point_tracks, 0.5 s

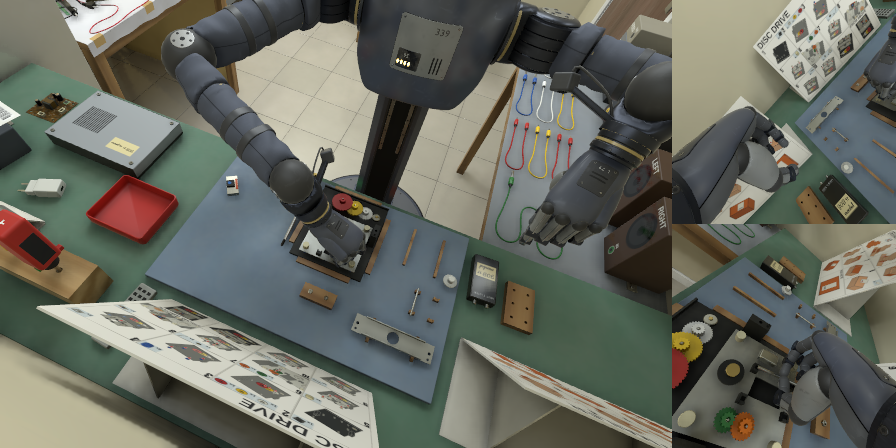R 12 59 757, -8 50 86, 90 40 -16, 0, tips 17 38 106, 20 51 108, 6 44 63, -10 43 56, -22 42 51. L 296 8 547, -10 53 84, 60 -64 48, 15, tips 15 -26 124, 15 -68 126, 7 -44 74, -10 -40 66, -21 -39 60. Camera 708, 10 -53 -84
0: (346.9, 222.0, 0.654)
1: (336.5, 249.0, 0.759)
2: (345.1, 252.9, 0.756)
3: (0.017, 0.038, 0.106)
4: (0.020, 0.051, 0.108)
5: (0.006, 0.044, 0.063)
6: (-0.010, 0.043, 0.056)
7: (-0.022, 0.042, 0.051)
10: (584.1, 177.5, 0.446)
11: (534.2, 221.0, 0.555)
12: (526.3, 235.8, 0.539)
13: (0.015, -0.026, 0.124)
14: (0.015, -0.068, 0.126)
15: (0.007, -0.044, 0.074)
16: (-0.010, -0.040, 0.066)
17: (-0.021, -0.039, 0.060)

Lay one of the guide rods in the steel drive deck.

0: (346.1, 223.9, 0.661)
1: (336.6, 249.1, 0.767)
2: (345.1, 253.1, 0.764)
3: (0.019, 0.042, 0.104)
4: (0.021, 0.046, 0.105)
5: (0.006, 0.044, 0.064)
7: (-0.021, 0.042, 0.051)
10: (584.0, 177.6, 0.446)
11: (534.2, 221.0, 0.556)
12: (526.2, 235.9, 0.539)
13: (0.015, -0.025, 0.124)
17: (-0.021, -0.039, 0.059)
